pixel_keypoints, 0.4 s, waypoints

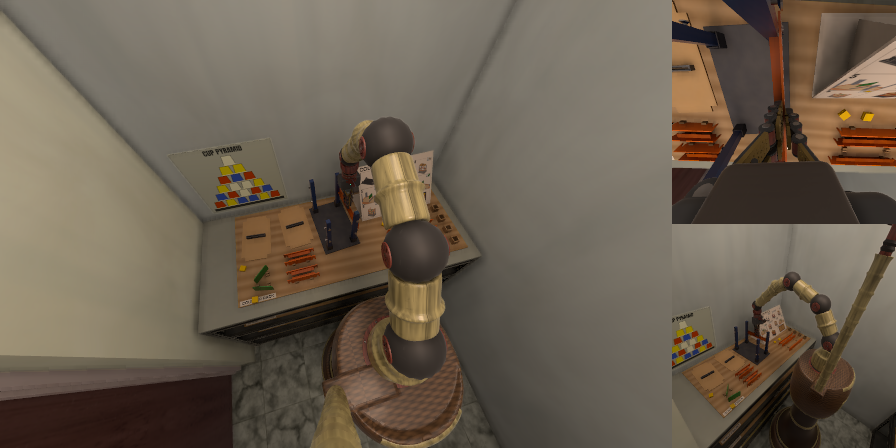R 60 -103 1096, 2 59 81, 94 -29 18, 2. Base. Camera 1054, 0 -53 -85

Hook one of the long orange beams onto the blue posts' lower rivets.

R513448508510471513512470511 B500500500
